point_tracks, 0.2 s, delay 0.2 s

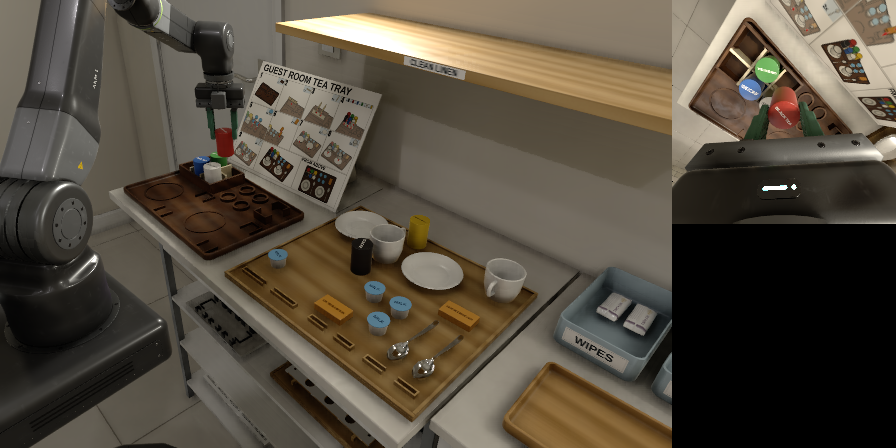R -278 -224 1212, -4 85 52, 100 -1 8, 41. Base. Camera 1459, 4 -85 -52
0: (218.7, 84.5, 1.149)
1: (210.4, 132.7, 1.209)
2: (235.5, 132.9, 1.214)
base: (0.000, 0.000, 0.000)

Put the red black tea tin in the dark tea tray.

0: (201.3, 81.5, 1.216)
1: (195.7, 127.3, 1.277)
2: (216.4, 127.5, 1.281)
